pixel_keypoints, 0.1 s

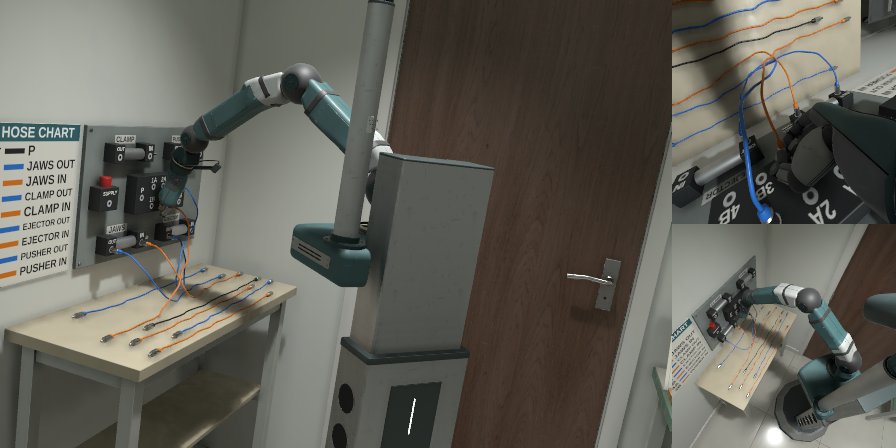R -478 -46 1918, -36 42 83, -34 77 -53, 0, tips 17 34 106, 18 57 108, 6 37 72. Base. Camera 602, 15 -97 -18

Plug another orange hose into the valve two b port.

R340445499335469499331477499t501514492i503486491m500500500 B500500500
